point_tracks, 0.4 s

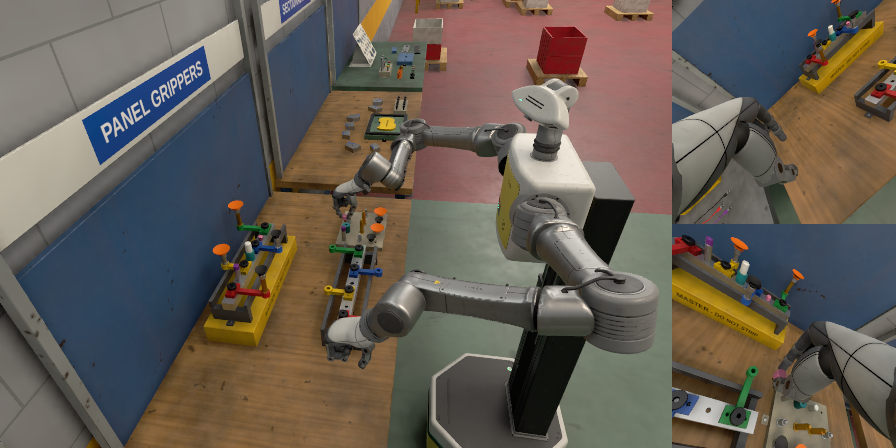R 32 -31 1577, 5 81 59, -94 -17 31, 3, tips 16 37 133, 17 64 135, 7 49 68, -11 46 60. L 29 292 963, 5 81 58, 92 18 -33, 26, tips 14 -21 134, 16 -80 136, 7 -47 80, -11 -44 71. Base. Camera 1134, -5 -81 -58
0: (342.7, 185.3, 1.507)
1: (346.9, 214.7, 1.574)
2: (340.8, 213.7, 1.581)
3: (0.016, 0.037, 0.133)
4: (0.017, 0.064, 0.135)
5: (0.007, 0.049, 0.068)
6: (-0.011, 0.046, 0.060)
10: (346.3, 319.3, 0.893)
11: (358.2, 360.0, 0.955)
12: (338.4, 354.0, 0.971)
13: (0.014, -0.021, 0.134)
14: (0.016, -0.080, 0.136)
15: (0.007, -0.047, 0.080)
16: (-0.011, -0.044, 0.071)
base: (0.000, 0.000, 0.000)

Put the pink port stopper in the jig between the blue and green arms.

0: (352.7, 213.7, 1.490)
1: (356.4, 242.1, 1.558)
2: (351.2, 240.8, 1.565)
3: (0.019, 0.065, 0.121)
4: (0.022, 0.037, 0.122)
5: (0.007, 0.048, 0.068)
10: (346.3, 319.6, 0.893)
11: (358.3, 360.2, 0.956)
12: (338.4, 354.2, 0.971)
